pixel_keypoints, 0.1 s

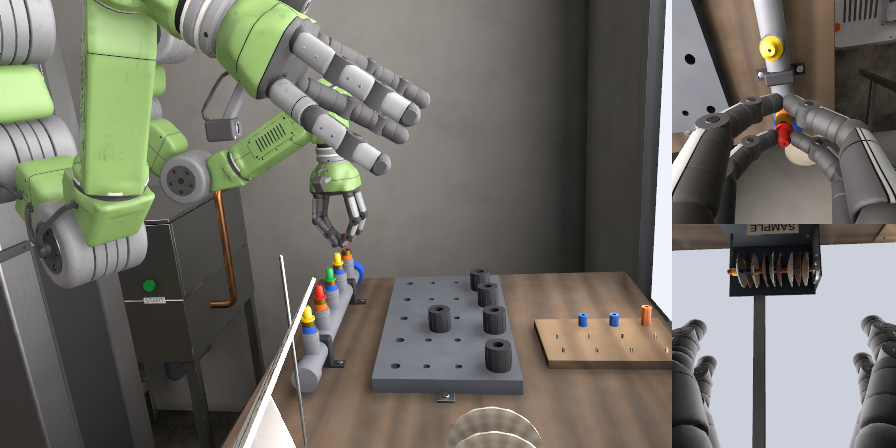R 47 -78 427, 86 52 -3, 20 -27 94, 126, tips 18 -74 147, 18 74 147, -18 74 147, -18 -74 147. L 10 27 1065, 10 96 26, -93 0 38, 0, tips 18 5 146, 18 -8 146, -18 -11 146, -18 13 146. Base. Camera 409, -10 -96 -26

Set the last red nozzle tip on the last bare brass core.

R428232500i500500500m500500500 L498429500498520501510521499t500497499i500503499m500505498r500495498
